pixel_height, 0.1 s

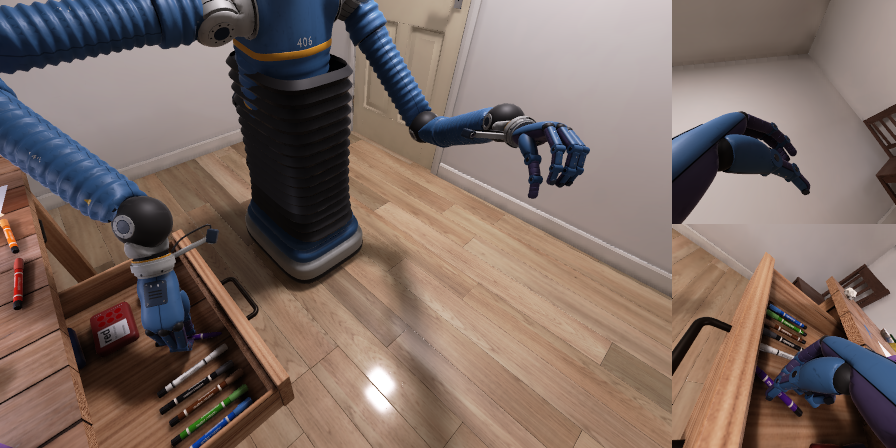R -281 569 302, -2 100 4, 26 5 -96, 0, tips 16 35 144, 15 55 141, 6 36 78, -9 33 63. L 375 333 465, -9 44 -89, -20 87 45, 34, tips 15 -12 144, 23 -61 142, 6 -61 142, -10 -61 137. Camera 583, 0 68 73, 100 0 0

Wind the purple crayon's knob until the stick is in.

R189334010500500500500t499513499i501490497m500500497r500501497 L542177266491497475488t500491500i500502500m500502500r500502500
